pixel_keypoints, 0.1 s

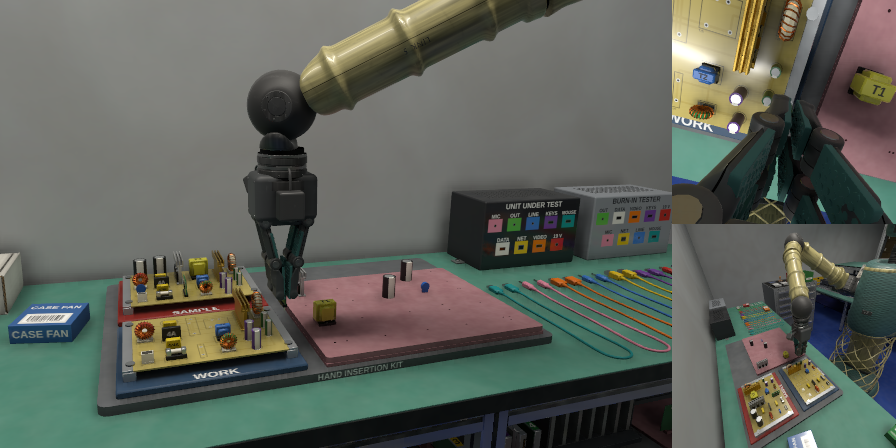R -72 77 737, -2 97 23, 94 -6 34, 3. Camera 359, 3 -97 -23

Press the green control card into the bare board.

R402457457396594460410593458
